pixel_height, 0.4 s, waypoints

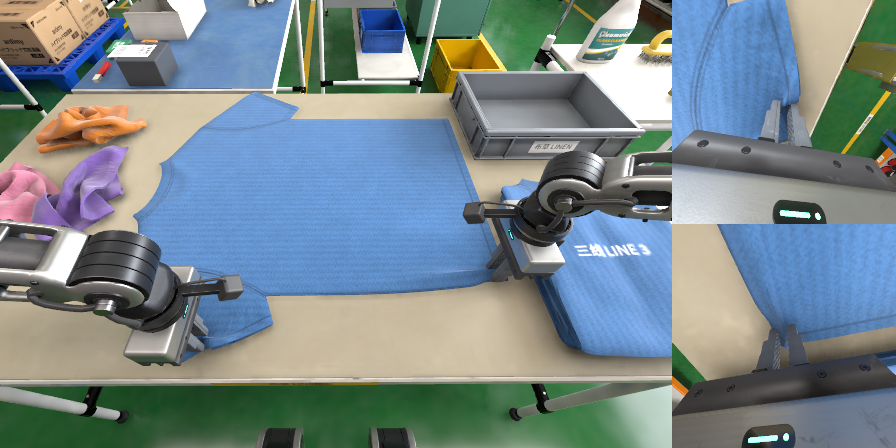R 276 469 257, 0 100 0, 0 0 100, 13. L -207 469 143, 0 100 0, 0 0 -100, 12. Base. Head 0 53. Camera 483, 0 80 61, 100 0 0

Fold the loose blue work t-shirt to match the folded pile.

R495268012499499500495 L197334012501500501499 B500500500
